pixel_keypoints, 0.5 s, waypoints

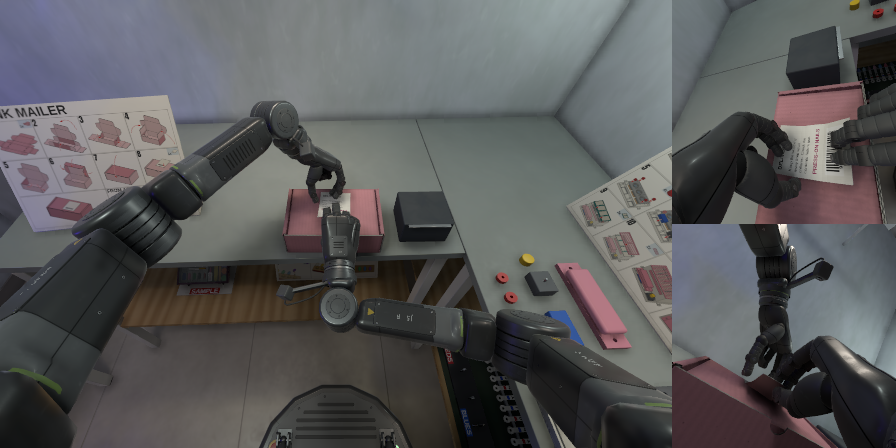R -9 -18 648, 0 -40 91, 0 -91 -40, 0, tips 16 41 124, 23 52 125, 6 51 125, -10 43 56, -22 42 50. L -27 -71 698, -3 77 63, -86 30 -42, 36, tips 15 -21 125, 24 -72 125, 6 -72 125, -10 -40 66, -21 -39 60. Base. Head 0 50. Camera 1383, 0 -62 -79

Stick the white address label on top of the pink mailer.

R495522500t500514494i499493497m499493496r500500500l500500500 L489394513477466510499456514t500500500i500500500m500498501r501500500l500499500 B500500500 E499500
